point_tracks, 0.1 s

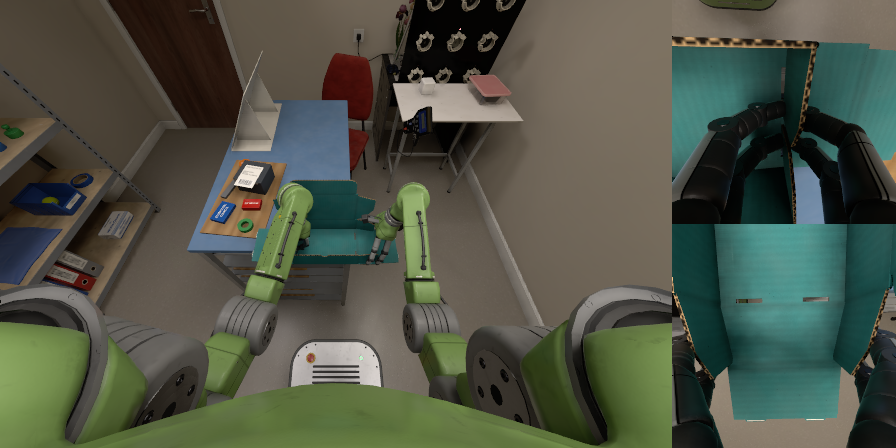R 123 62 788, -31 51 80, 0 -84 54, 126, tips 18 -81 142, 18 77 144, -18 75 145, -18 -75 145. L -142 68 801, -14 53 84, -99 -8 -11, 0, tips 18 8 145, 18 -4 145, -18 -5 144, -18 6 146. Base. Head 0 57. Camera 1568, 0 -54 -84
0: (386.9, 223.1, 0.692)
1: (371.9, 259.8, 0.749)
2: (368.4, 223.0, 0.828)
3: (0.018, -0.081, 0.142)
4: (0.018, 0.077, 0.144)
5: (-0.018, 0.075, 0.145)
6: (-0.018, -0.075, 0.145)
10: (294.8, 224.7, 0.700)
11: (292.5, 242.0, 0.800)
12: (298.2, 242.3, 0.802)
13: (0.018, 0.008, 0.145)
14: (0.018, -0.004, 0.145)
15: (-0.018, -0.005, 0.144)
16: (-0.018, 0.006, 0.146)
base: (0.000, 0.000, 0.000)
head: (0.002, 0.998)

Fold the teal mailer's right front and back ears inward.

0: (386.3, 223.2, 0.693)
1: (371.3, 259.5, 0.751)
2: (368.0, 223.4, 0.827)
3: (0.018, -0.072, 0.147)
4: (0.018, 0.067, 0.149)
5: (-0.018, 0.066, 0.149)
6: (-0.018, -0.066, 0.149)
10: (294.9, 225.7, 0.705)
11: (292.5, 243.0, 0.804)
12: (298.2, 243.4, 0.806)
13: (0.018, -0.021, 0.126)
14: (0.018, 0.035, 0.113)
15: (-0.018, 0.036, 0.112)
16: (-0.018, -0.038, 0.109)
